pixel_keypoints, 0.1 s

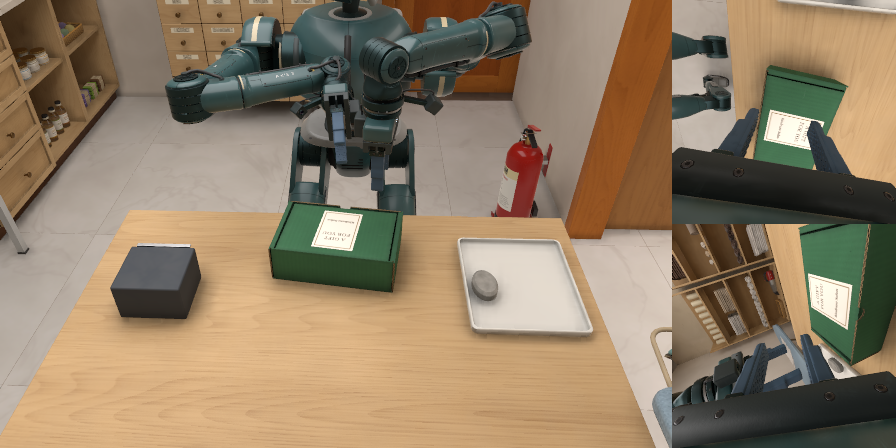R 8 -141 1061, 5 82 -56, 8 56 82, 40. L 79 -91 1007, 2 78 62, -20 61 -77, 60. Base. Camera 742, -2 -78 -62

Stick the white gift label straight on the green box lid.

done
